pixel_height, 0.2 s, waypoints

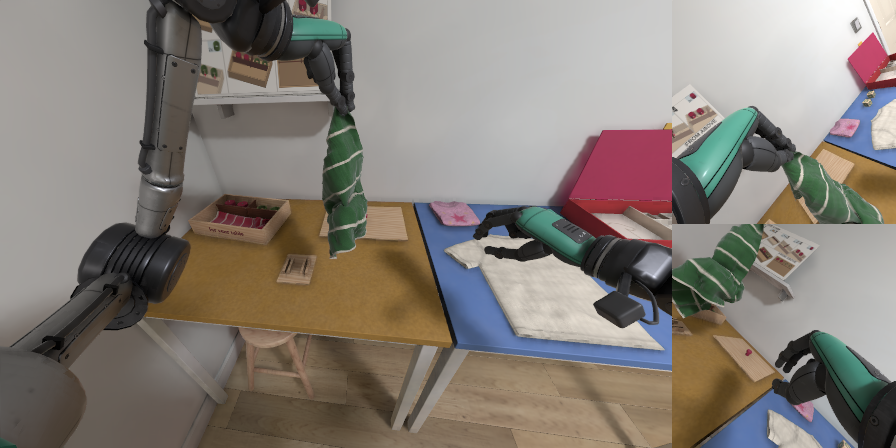R 279 290 329, -30 76 58, -33 -65 68, 16, tips 15 31 124, 24 62 125, 6 62 125, -10 40 66, -22 39 60. L 13 53 402, 31 87 39, -53 50 -69, 0, tips 14 -40 125, 23 -46 124, 5 -49 126, -10 -43 56, -22 -42 51. Base. Head 14 26. Camera 491, -2 58 81, 100 4 0

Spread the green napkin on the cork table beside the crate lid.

R487241201500500500501t500499501i500500500r500500500l501500499 L344102439t504471487i496512495m500514492r499500500l500500500 B500500500
